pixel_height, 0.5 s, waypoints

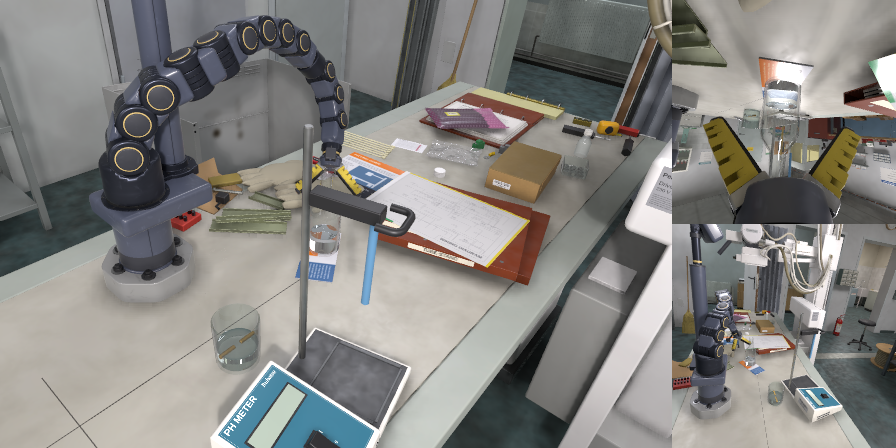R 16 566 932, -3 70 -72, 100 0 -4, 88. Camera 656, 3 57 82, 100 -6 0

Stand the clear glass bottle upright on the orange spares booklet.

R326199085500500500500
